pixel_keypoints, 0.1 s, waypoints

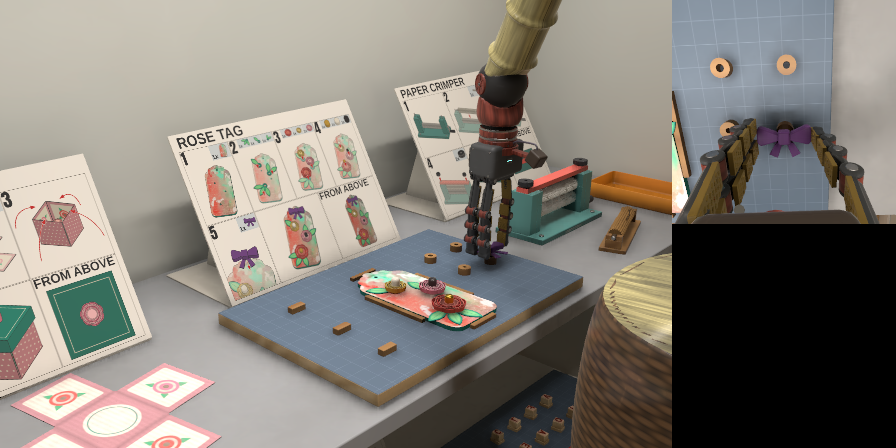R 273 28 1424, 0 94 34, 71 -24 66, 61. Camera 582, -1 -94 -34

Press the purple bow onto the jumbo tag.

R648405489632511491656497487
